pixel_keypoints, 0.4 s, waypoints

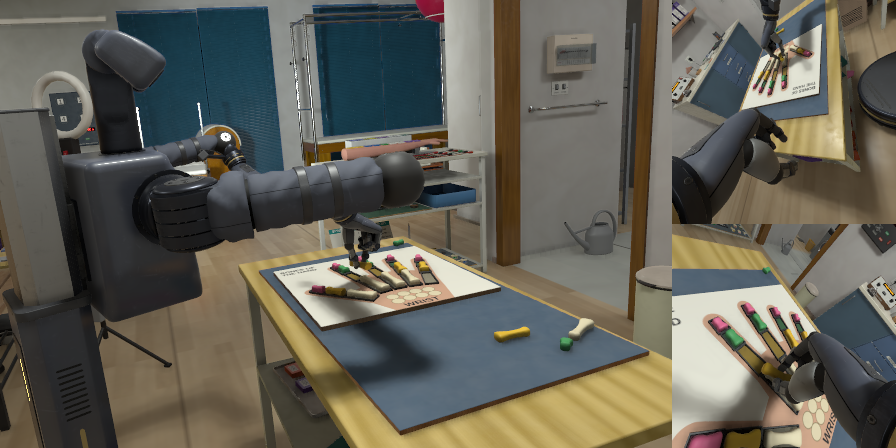R 60 90 1298, 8 97 23, 71 -21 67, 4, tips 16 32 124, 16 57 125, 7 45 63, -10 42 56, -22 42 51. L -253 -47 1615, 8 97 23, -79 -8 60, 20, tips 15 -23 125, 15 -71 126, 7 -44 74, -10 -41 66, -21 -39 60. Base. Camera 463, -8 -97 -23

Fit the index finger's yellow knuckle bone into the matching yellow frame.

R511484537512555540518552534t500511497i502489496m500500500r500500500l500500500 L411416500412475498419476501t500500500i499499500m500500500r500499499l500500500 B500500500
